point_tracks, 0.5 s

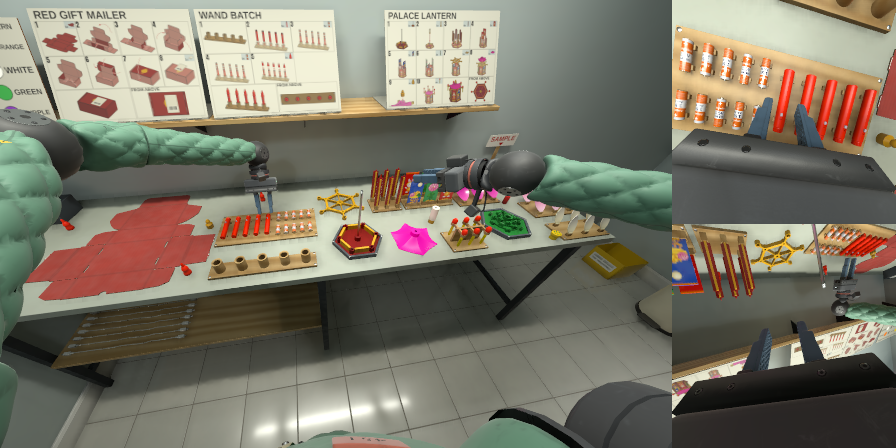R 238 -132 612, -57 -16 81, -78 42 -47, 36. L -272 -53 864, 6 96 29, -99 10 -11, 32. Base. Camera 613, 0 -74 -67
0: (468.2, 173.9, 0.516)
1: (428.1, 171.6, 0.626)
2: (415.8, 178.2, 0.599)
10: (259.4, 177.8, 0.830)
11: (257.5, 209.9, 0.861)
12: (271.3, 208.7, 0.867)
base: (0.000, 0.000, 0.000)

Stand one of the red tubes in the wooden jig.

0: (468.3, 173.9, 0.516)
1: (428.2, 171.6, 0.626)
2: (416.0, 178.2, 0.599)
10: (259.4, 178.3, 0.832)
11: (257.5, 210.4, 0.864)
12: (271.3, 209.1, 0.870)
